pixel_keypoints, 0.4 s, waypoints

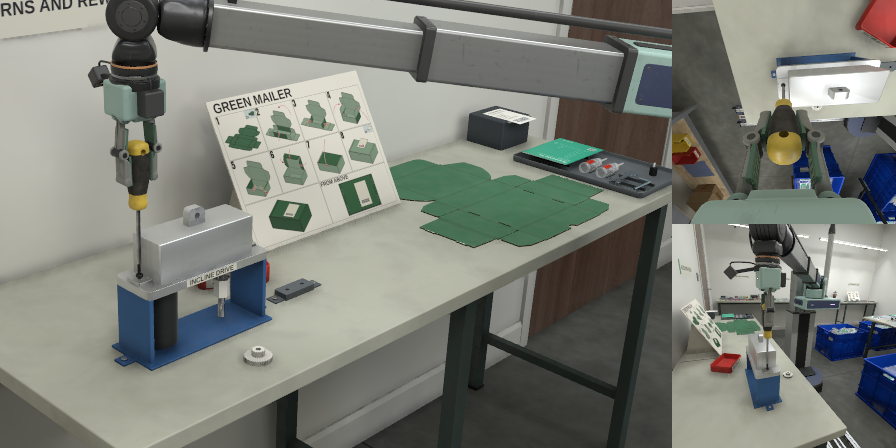R -284 -75 1490, -5 93 38, 70 -24 67, 31. Camera 1581, 5 -93 -38

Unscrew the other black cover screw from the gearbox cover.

R300296498287416513317422484
